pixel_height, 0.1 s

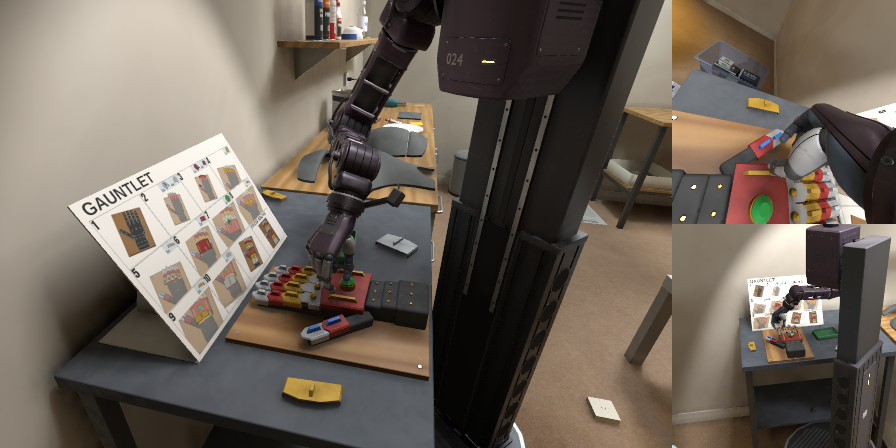R 11 371 491, 13 99 -3, -64 6 -77, 15, tips 13 20 104, 13 58 105, 5 36 62, -8 34 55, -18 33 50. Base. Camera 478, 1 47 88, 100 -2 0

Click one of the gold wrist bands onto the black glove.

R329302107502528488498t500502501i500498501m500501501r500500501l500500501 B500500500
